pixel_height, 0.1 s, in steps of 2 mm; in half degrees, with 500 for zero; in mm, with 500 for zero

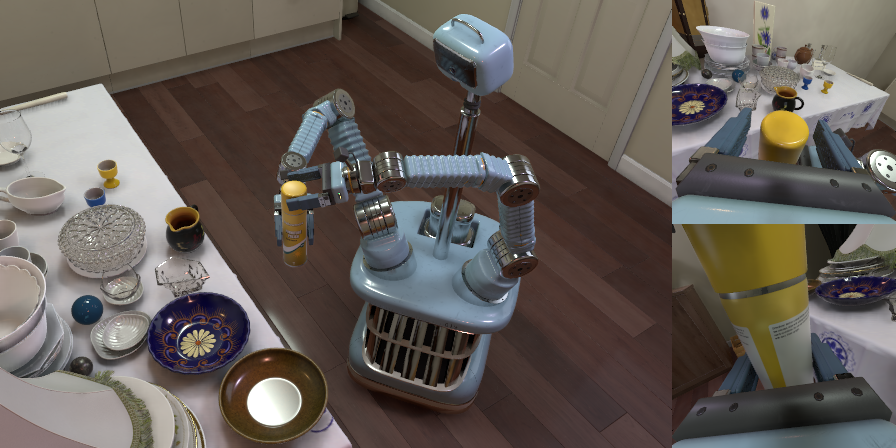R -61 1039 1072, 9 18 -98, -100 0 -9, 65. L -65 905 1091, -97 26 -3, -3 0 100, 85. Camera 1855, 2 68 74, 100 -4 0

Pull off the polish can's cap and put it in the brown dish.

R294238408500500500490 L292190475500500500468
